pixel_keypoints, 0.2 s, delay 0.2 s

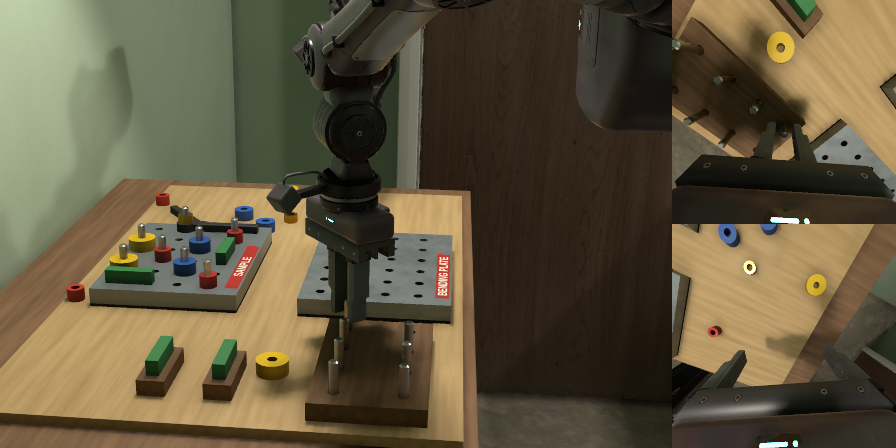R 30 -137 1628, 0 94 33, -40 -30 87, 110. L 14 92 1147, 0 95 33, -54 -28 80, 24. Base. Camera 523, 0 -94 -33

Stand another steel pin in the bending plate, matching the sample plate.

R518260500535386500502358500 L512477502501617502522638502 B500500500
